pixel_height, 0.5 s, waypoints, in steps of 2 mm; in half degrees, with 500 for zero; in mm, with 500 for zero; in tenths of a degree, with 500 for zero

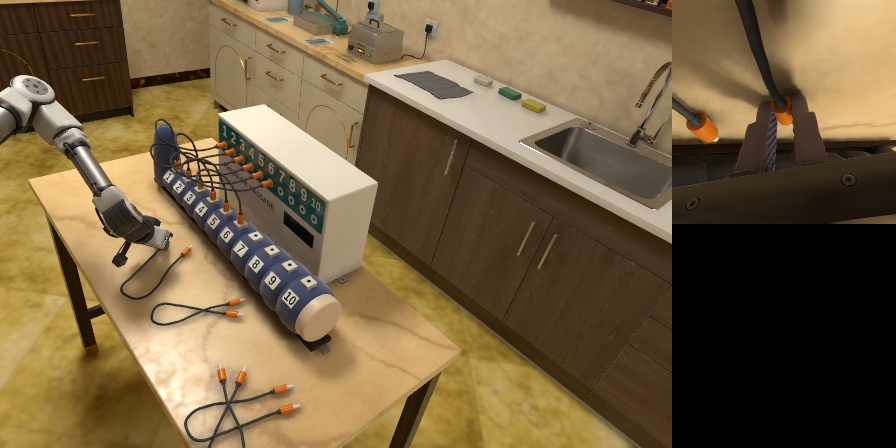R -357 871 1000, 14 80 59, -97 -1 24, 14. Base. Camera 1687, 8 59 80, 99 -13 0

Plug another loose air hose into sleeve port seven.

R155222456511537543486 B500500500
